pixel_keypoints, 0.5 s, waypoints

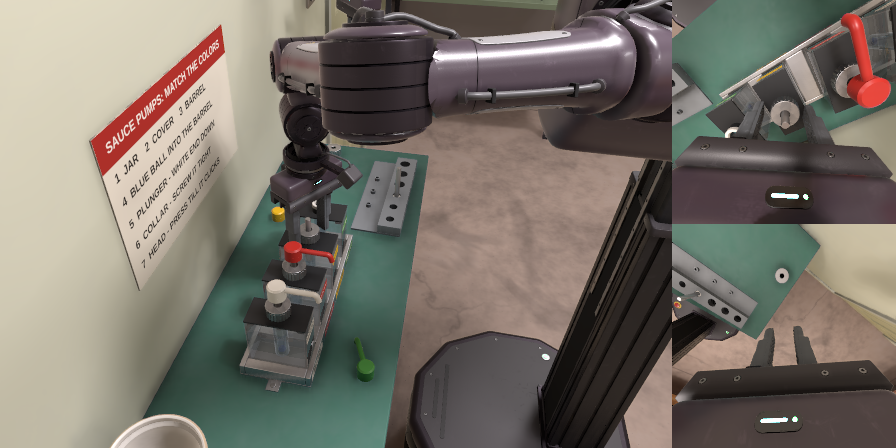R 46 -386 1173, -1 78 63, -47 -56 69, 25. L -45 9 886, 0 78 63, -72 43 -54, 51. Base. Camera 1434, 0 -77 -63

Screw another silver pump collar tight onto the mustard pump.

R522153500 L470415500458522498487491502 B500500500
